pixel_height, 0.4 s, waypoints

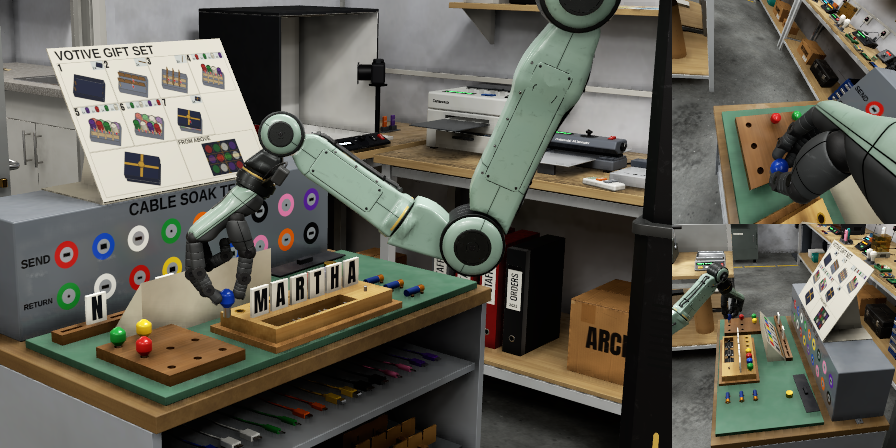R -168 500 1615, 15 98 -11, -99 14 -7, 16, tips 19 37 148, 31 72 150, 8 73 150, -13 49 71. Base. Camera 627, 0 24 97, 100 -1 0

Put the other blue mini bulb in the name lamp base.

R245260158500500499484t501511497i499493498m500495498r500502496 B500500500
